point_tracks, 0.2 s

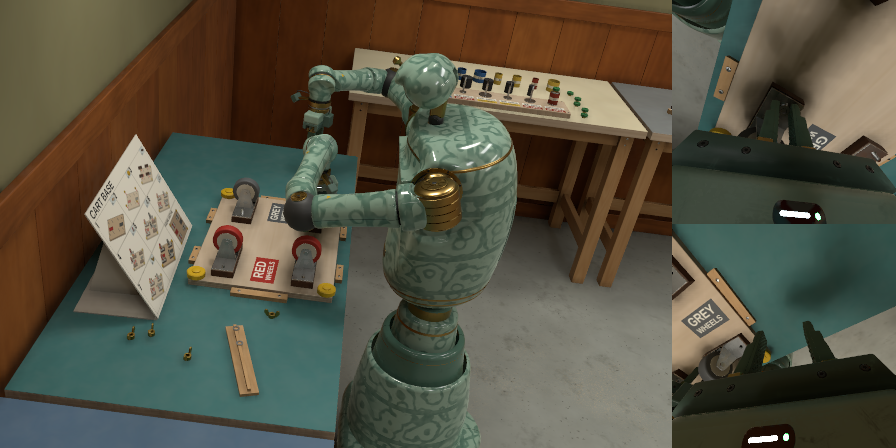R -67 -237 2203, -13 86 50, 35 -44 83, 52. L -65 -21 2028, -11 85 51, -96 4 -27, 14. Base. Camera 1073, 12 -86 -50
0: (317.4, 108.5, 2.142)
1: (308.5, 149.4, 2.173)
2: (317.4, 141.3, 2.233)
10: (316.1, 177.9, 1.966)
11: (306.1, 215.9, 2.023)
12: (317.8, 215.5, 2.032)
base: (0.000, 0.000, 0.000)

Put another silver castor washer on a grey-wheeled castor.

0: (317.3, 108.6, 2.143)
1: (308.4, 149.5, 2.173)
2: (317.3, 141.4, 2.233)
10: (315.8, 178.7, 1.968)
11: (308.2, 216.6, 2.026)
12: (315.1, 216.4, 2.031)
